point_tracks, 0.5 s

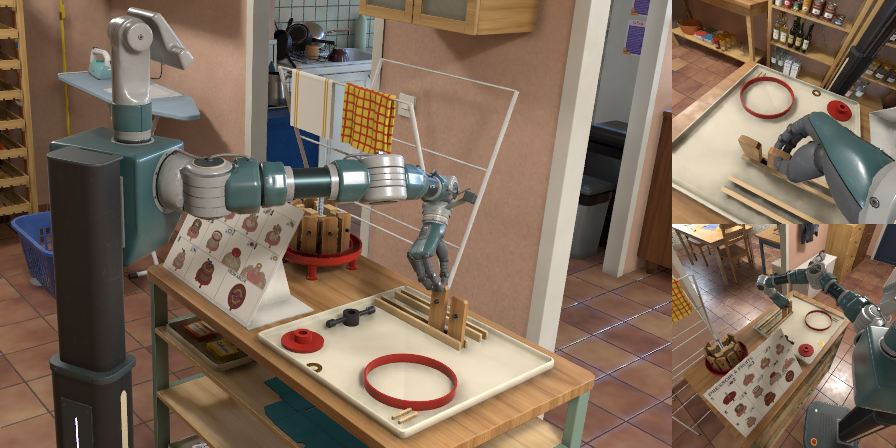R 237 136 1890, 31 94 11, -73 32 -61, 7, tips 15 37 124, 24 58 125, 6 59 125, -9 40 61, -21 40 55. Base. Camera 903, 5 -94 -35
0: (423.7, 233.1, 1.877)
1: (443.5, 280.8, 1.898)
2: (435.7, 285.1, 1.882)
3: (0.015, 0.037, 0.124)
4: (0.024, 0.058, 0.125)
5: (0.006, 0.059, 0.125)
6: (-0.009, 0.040, 0.061)
7: (-0.021, 0.040, 0.055)
base: (0.000, 0.000, 0.000)

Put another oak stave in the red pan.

0: (404.0, 206.2, 1.918)
1: (418.5, 256.4, 1.920)
2: (410.7, 258.1, 1.914)
3: (0.017, 0.054, 0.118)
4: (0.023, 0.051, 0.123)
5: (0.006, 0.050, 0.121)
6: (-0.010, 0.041, 0.058)
7: (-0.021, 0.041, 0.052)
